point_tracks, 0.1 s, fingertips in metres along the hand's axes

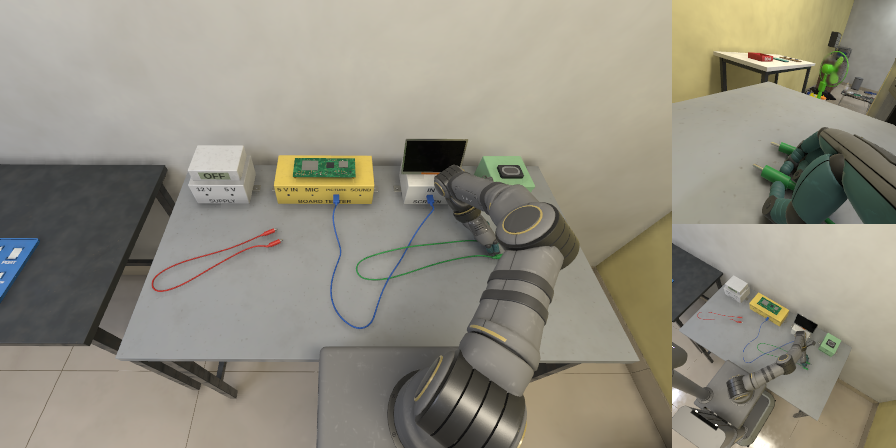R 409 54 836, 55 41 73, 18 80 -58, 3, tips 15 27 90, 15 48 92, 5 37 62. Base. Head 0 54. Camera 706, 0 -59 -81
0: (480.7, 225.0, 0.749)
1: (488.7, 239.8, 0.843)
2: (492.7, 247.2, 0.830)
3 thumb: (0.015, 0.027, 0.090)
4 index: (0.015, 0.048, 0.092)
5 middle: (0.005, 0.037, 0.062)
base: (0.000, 0.000, 0.000)
head: (0.000, 0.943)

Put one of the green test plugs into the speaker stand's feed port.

0: (480.3, 225.0, 0.750)
1: (488.5, 240.2, 0.843)
2: (492.0, 246.6, 0.832)
3 thumb: (0.016, 0.038, 0.085)
4 index: (0.017, 0.038, 0.085)
5 middle: (0.005, 0.037, 0.060)
